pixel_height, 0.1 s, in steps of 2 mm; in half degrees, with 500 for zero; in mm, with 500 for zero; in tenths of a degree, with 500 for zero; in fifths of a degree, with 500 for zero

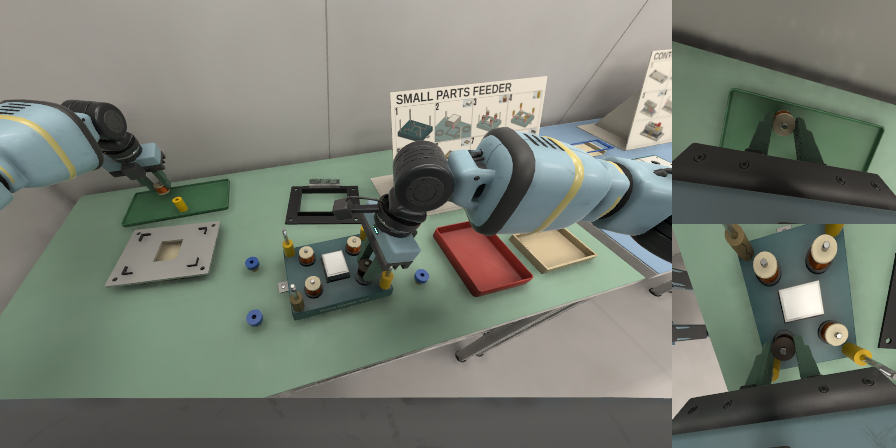R 59 387 233, -24 97 -6, -26 -1 97, 29. L -488 411 507, -8 97 25, 96 0 29, 29. Base. Head 0 49. Camera 1337, 0 75 66, 100 0 0

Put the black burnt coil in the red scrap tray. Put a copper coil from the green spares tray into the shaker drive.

R368257491500500500471 L159178476500508500471 B500500500
